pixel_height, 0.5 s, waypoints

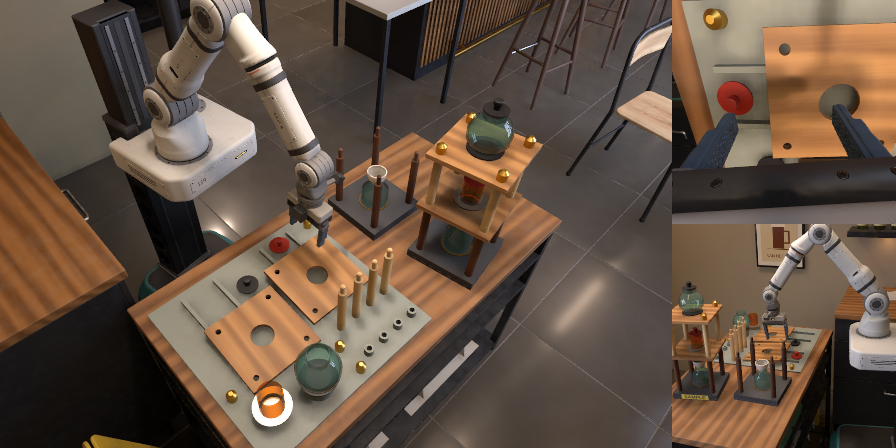R -61 951 854, -10 99 5, 73 11 -68, 89. Camera 1082, 1 73 68, 100 -2 0

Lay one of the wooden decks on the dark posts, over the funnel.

R302242117503507498500
